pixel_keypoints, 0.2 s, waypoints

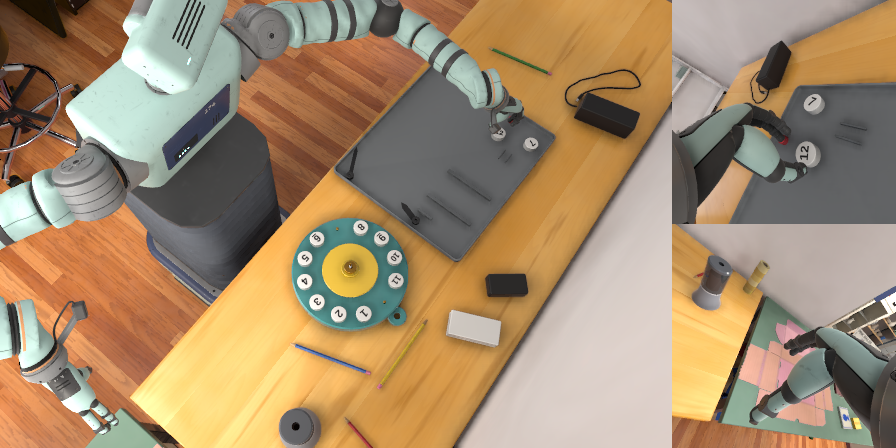R -392 286 892, 0 39 92, 54 78 -33, 81, tips 13 -10 103, 18 89 104, 3 90 105. L 418 -250 1352, 0 40 92, -92 35 -15, 42, tips 13 -12 104, 20 -66 105, 5 -66 105. Base. Camera 1198, 1 -39 -92

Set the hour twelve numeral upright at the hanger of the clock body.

R231744500 L678309502652359502676346503t500500500i500500500m500500500 B500500500
